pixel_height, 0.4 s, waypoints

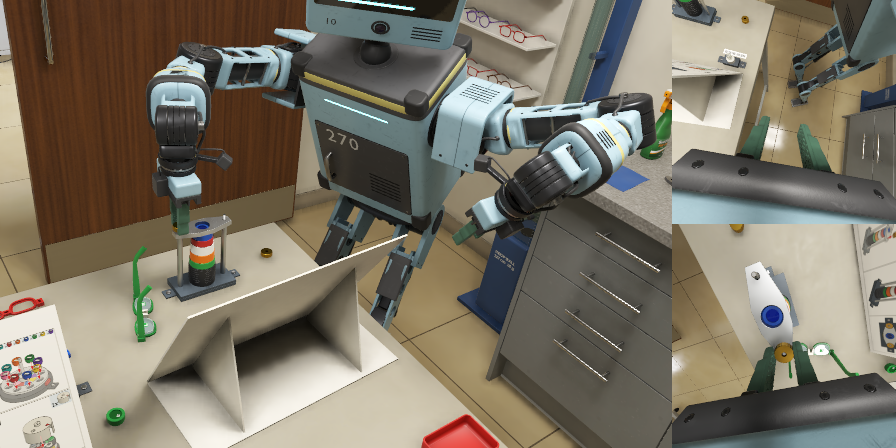R -218 722 1067, 1 100 2, 50 1 -87, 25. L 324 653 1020, -31 84 44, 81 0 58, 40. Base. Camera 888, 6 54 84, 99 -12 0

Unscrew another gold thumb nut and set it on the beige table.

R179223166498389498487 L468234234500500500500 B500500500
